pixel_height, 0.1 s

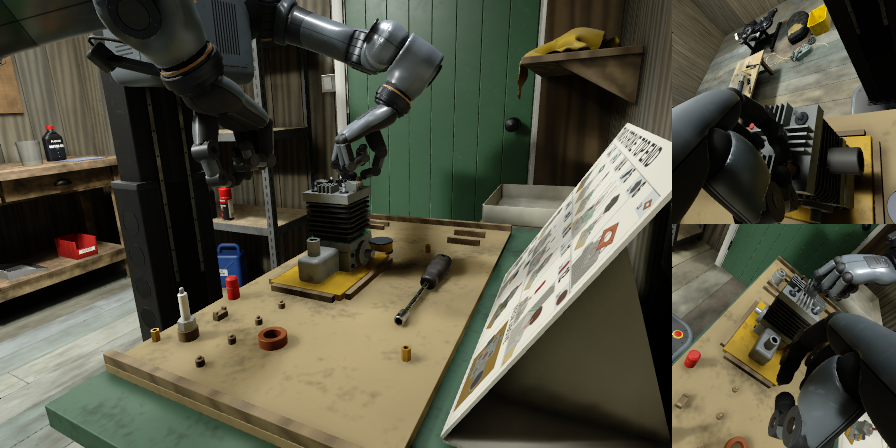R -130 85 511, 0 100 0, 49 0 87, 0, tips 17 34 107, 25 58 109, 6 44 75, -13 40 67. L 36 124 746, 1 100 0, 100 -1 9, 0, tips 17 -36 107, 25 -57 109, 6 -45 64, -14 -43 57. Base. Camera 301, -1 26 96, 100 5 0

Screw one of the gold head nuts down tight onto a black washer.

R235186216500500500500t500500500i500500499m500501500r500500499 L356180177500546500501t500501500i500499499m500500500r500501501 B500500500
